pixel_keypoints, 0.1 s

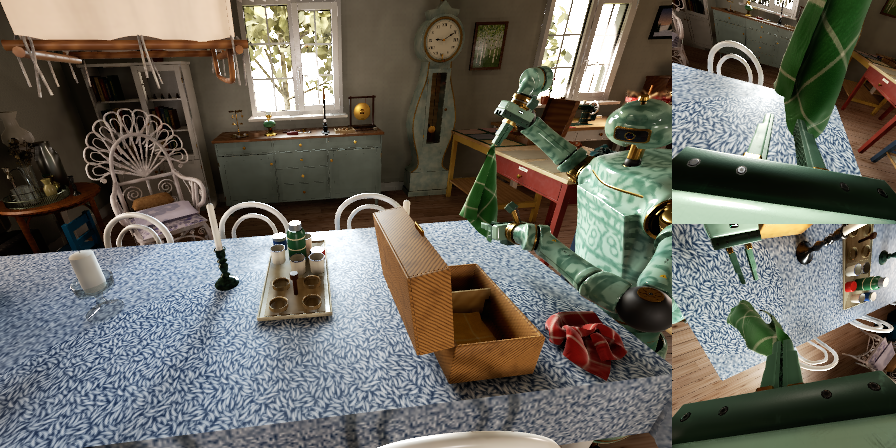R 554 -283 1086, -40 84 37, -91 -32 -26, 1. L 534 5 1103, -16 -17 97, 98 -10 14, 28. Base. Camera 683, -3 -90 -44

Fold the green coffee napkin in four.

R682323499663374498660373500 L672510513655498511643501511 B500500500
